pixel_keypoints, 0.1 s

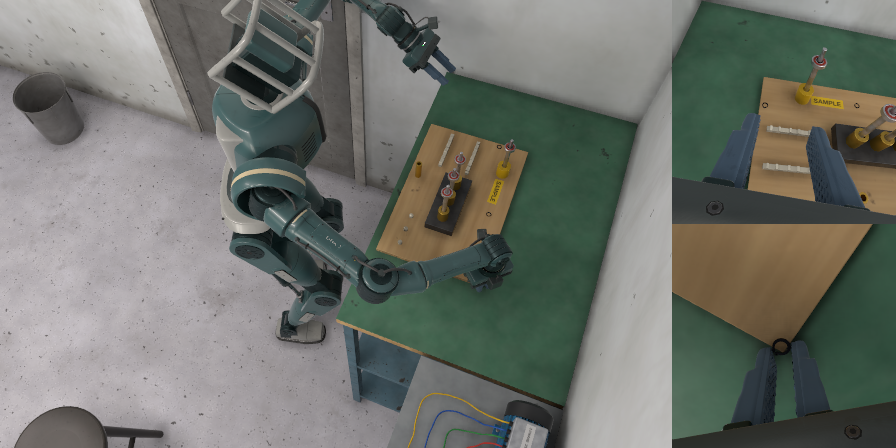R 386 161 1698, 6 48 88, 93 -35 13, 14. L 298 -402 1738, 75 59 29, -46 79 -40, 39. Base. Camera 1601, -6 -49 -87

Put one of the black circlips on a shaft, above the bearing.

R653556491641588492651583492
